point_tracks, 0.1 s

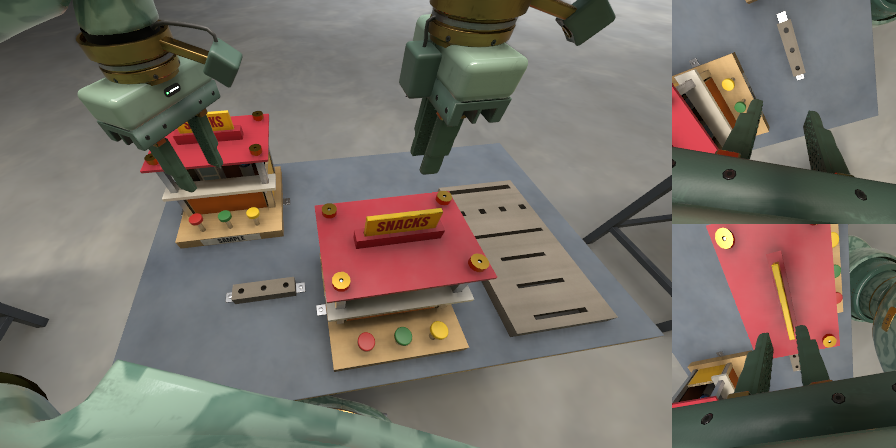R 107 -83 306, 0 60 80, 15 79 -59, 24. L -179 -72 337, 0 60 80, -40 73 -55, 42. Base. Camera 584, 0 -60 -80
0: (465.7, 33.2, 0.210)
1: (418.7, 142.1, 0.319)
2: (431.8, 165.6, 0.293)
10: (144.4, 69.3, 0.241)
11: (181.3, 183.4, 0.320)
12: (214.3, 154.2, 0.354)
base: (0.000, 0.000, 0.000)

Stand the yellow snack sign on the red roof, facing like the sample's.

done
